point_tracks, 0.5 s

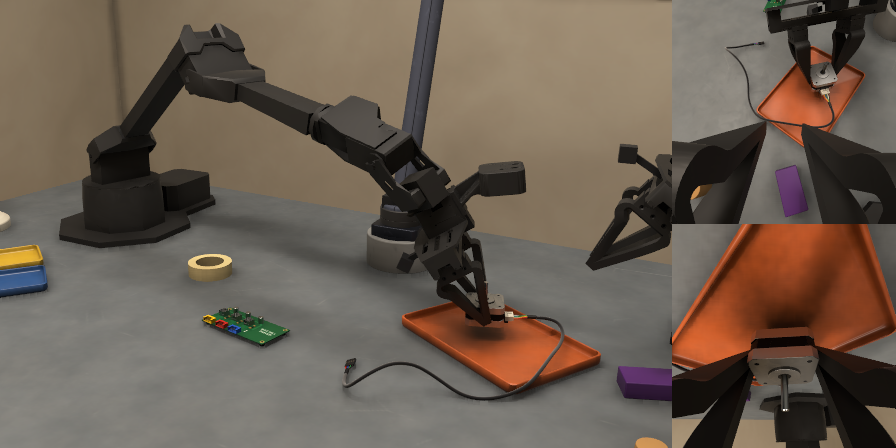R 167 93 838, 53 83 17, 16 -30 94, 41. L 254 31 709, -56 70 44, 43 -22 88, 28. Camera 382, 0 -95 -31
0: (429.0, 216.7, 0.817)
1: (484.1, 316.8, 0.809)
2: (482.7, 294.7, 0.866)
10: (700.0, 162.7, 0.656)
11: (605.0, 249.4, 0.730)
12: (599.4, 262.5, 0.688)

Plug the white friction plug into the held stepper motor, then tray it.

0: (429.7, 231.0, 0.821)
1: (485.5, 328.2, 0.817)
2: (484.2, 309.2, 0.866)
10: (700.2, 162.4, 0.656)
11: (605.3, 249.2, 0.730)
12: (599.6, 262.2, 0.688)
